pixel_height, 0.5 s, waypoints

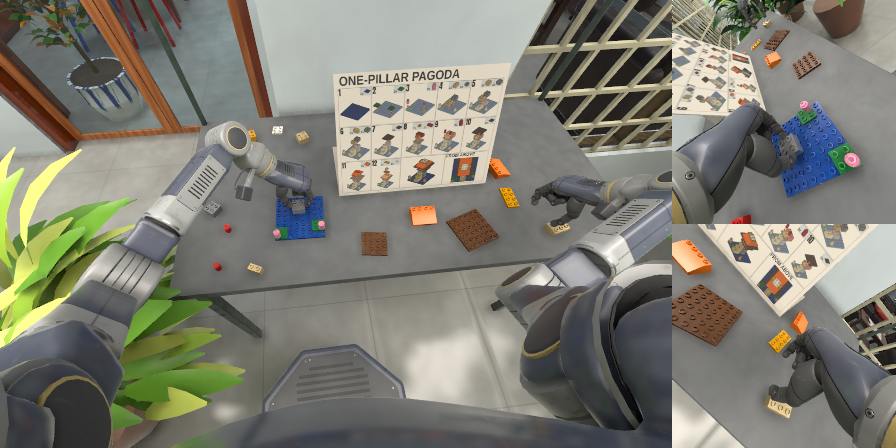R 517 586 383, 0 100 0, -38 0 93, 33, tips 15 14 124, 15 80 125, 6 44 74, -10 40 66, -22 39 60. L -98 603 418, 0 100 0, -100 0 -9, 15, tips 15 -26 124, 15 -66 125, 6 -45 63, -10 -43 56, -22 -41 51. Base. Camera 644, 0 86 51, 100 0 0

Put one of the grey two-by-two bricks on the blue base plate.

R568216055500506499499t500501500i500499500m500500500l500500500 L298204038500500500485t502476492i504522492m500500500r500501500l501500500 B500500500
